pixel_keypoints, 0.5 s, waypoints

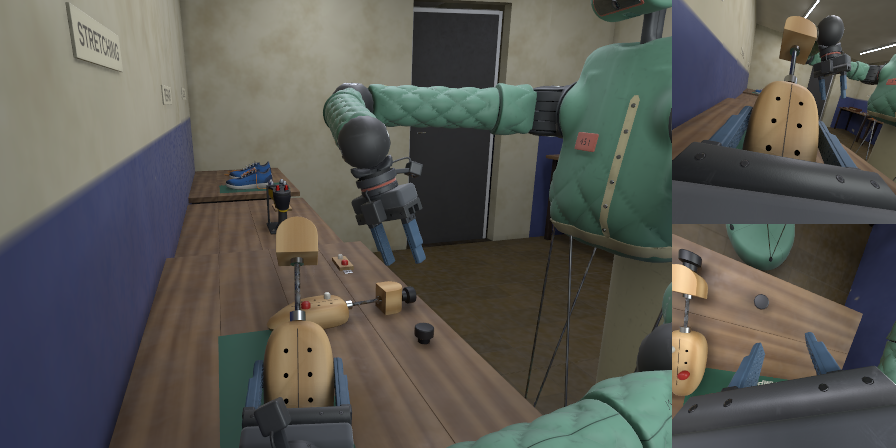R 117 56 805, 34 93 17, 67 -11 -73, 58. L -45 180 560, -6 -46 89, 100 -2 6, 85. Base. Camera 460, -1 -97 -26

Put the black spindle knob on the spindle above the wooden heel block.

R590546589569628587606640613 L460850500501715499423720500 B500500500
